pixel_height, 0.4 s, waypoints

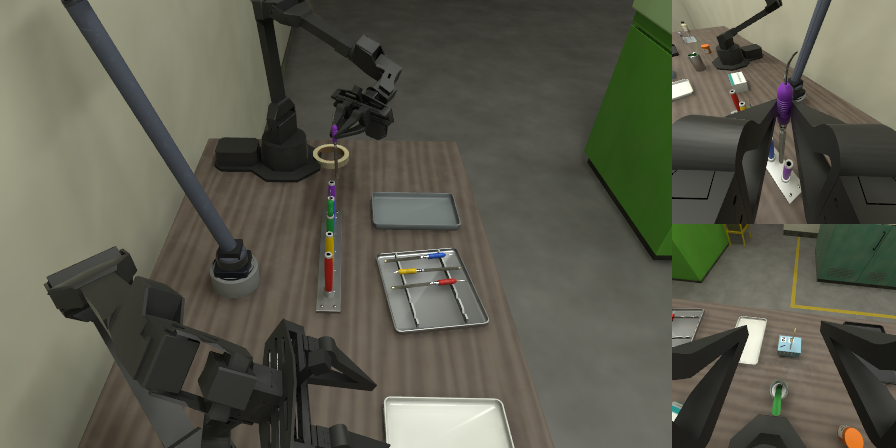R 34 458 254, 85 53 5, 12 -9 -99, 66. L 3 528 927, -61 34 -71, -75 2 66, 11. Camera 780, 0 64 77, 100 0 0

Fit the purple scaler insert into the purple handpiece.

R368414322 L332138234495498504490
